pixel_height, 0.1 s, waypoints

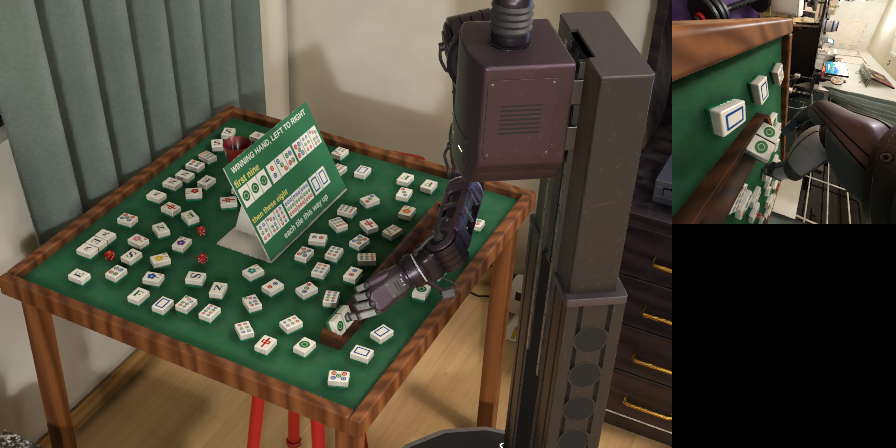R 38 1300 1602, -68 62 39, -51 -1 -86, 30, tips 12 10 105, 13 67 105, 6 38 56, -8 34 49, -18 34 45. Base. Camera 1367, 0 57 82, 100 0 0

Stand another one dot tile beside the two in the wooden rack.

R368295081481520494503t500498500i500502500m499499504r499500503l501500504 B500500500
